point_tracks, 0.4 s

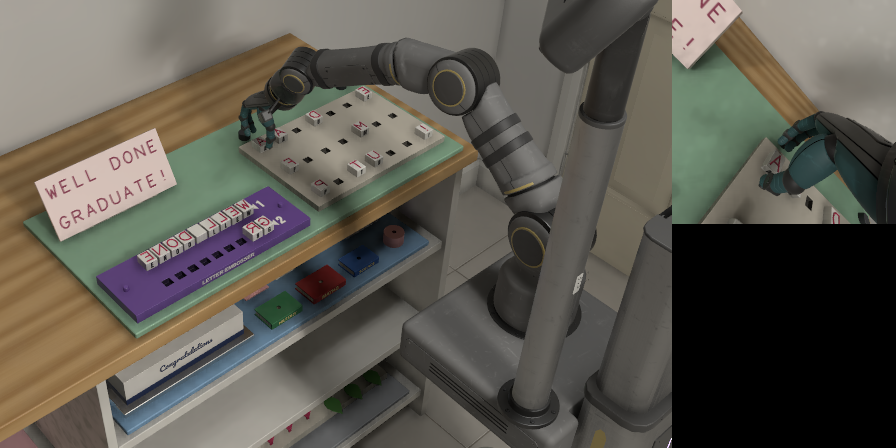R -144 -164 1822, -3 76 65, -69 -49 54, 44, tips 13 11 105, 18 67 106, 3 67 105. Base. Camera 1146, 3 -75 -66
0: (256.5, 80.6, 1.744)
1: (269.1, 142.9, 1.805)
2: (247.1, 127.8, 1.840)
3: (0.013, 0.011, 0.105)
4: (0.018, 0.067, 0.106)
5: (0.003, 0.067, 0.105)
base: (0.000, 0.000, 0.000)

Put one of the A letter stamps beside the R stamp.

0: (258.2, 77.6, 1.759)
1: (270.3, 139.5, 1.821)
2: (248.5, 124.3, 1.855)
